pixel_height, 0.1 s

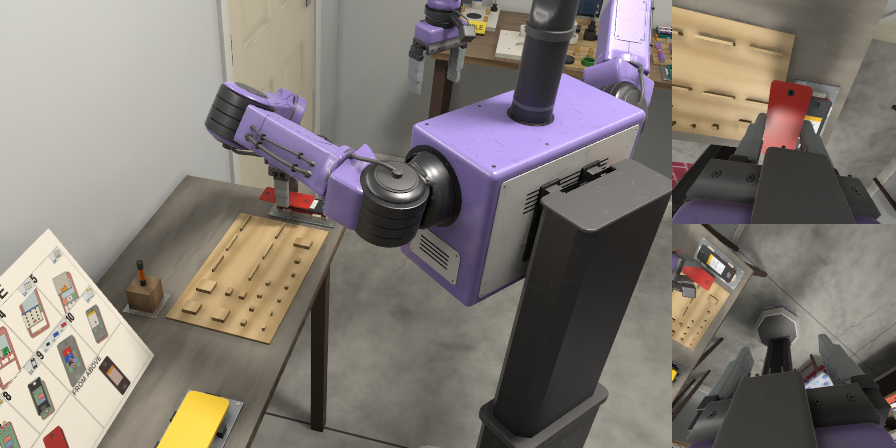R 214 605 1278, 0 100 0, 82 0 57, 94. L -87 880 1262, 0 100 0, 29 0 96, 50. Base. Camera 962, 2 61 80, 100 -3 0

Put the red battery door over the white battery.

R433080357 L301188075500499500497 B500500500
